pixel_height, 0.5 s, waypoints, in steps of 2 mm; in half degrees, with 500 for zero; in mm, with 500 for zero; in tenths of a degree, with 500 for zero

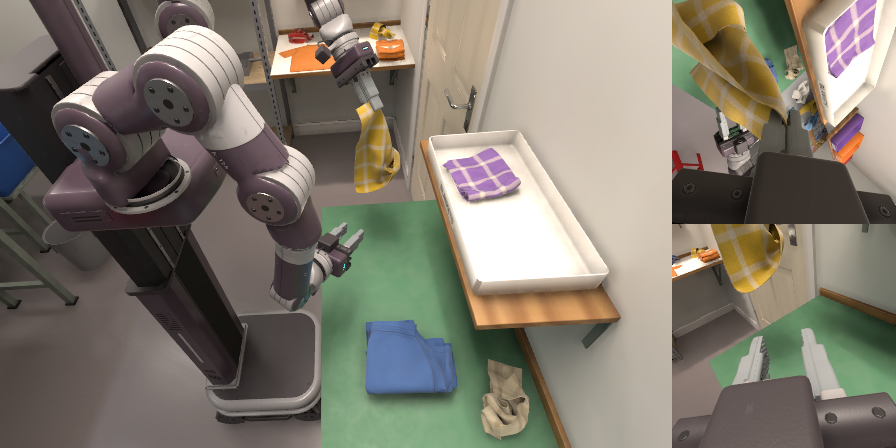R -11 649 572, 53 22 82, 84 -1 -55, 34. L 54 425 745, 42 73 -54, 61 -67 -42, 5. Base. Camera 1653, -5 73 68, 100 7 0

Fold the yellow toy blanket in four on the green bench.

R350232502 L373105614500500500495 B500500500
